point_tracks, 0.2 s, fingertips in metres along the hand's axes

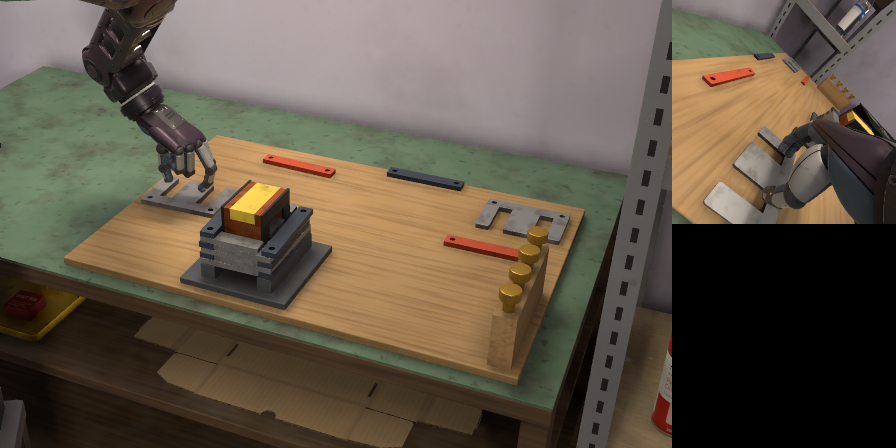R -219 -66 1384, -1 86 51, 93 19 -31, 45, tips 12 10 104, 20 68 105, 5 68 105, -8 34 56, -18 33 50. Base. Camera 700, 1 -86 -51
0: (179.3, 102.1, 1.323)
1: (165.8, 174.1, 1.394)
2: (205.2, 181.9, 1.374)
3 thumb: (0.012, 0.010, 0.104)
4 index: (0.020, 0.068, 0.105)
5 middle: (0.005, 0.068, 0.105)
6 ring: (-0.008, 0.034, 0.056)
7 little: (-0.018, 0.033, 0.050)
base: (0.000, 0.000, 0.000)

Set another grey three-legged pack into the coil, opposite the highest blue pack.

0: (180.7, 114.1, 1.331)
1: (167.1, 185.0, 1.402)
2: (206.4, 193.0, 1.382)
3 thumb: (0.013, 0.010, 0.104)
6 ring: (-0.008, 0.034, 0.055)
7 little: (-0.018, 0.033, 0.049)
